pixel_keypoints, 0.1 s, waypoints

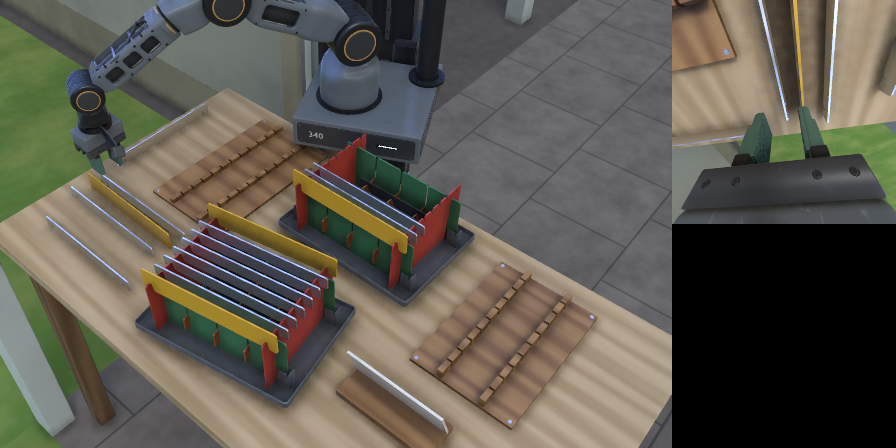R -508 -138 1623, 0 70 72, -66 54 -53, 36. Base. Camera 1952, 0 -70 -71

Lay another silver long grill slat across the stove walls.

R260342500283399499262417499 B500500500
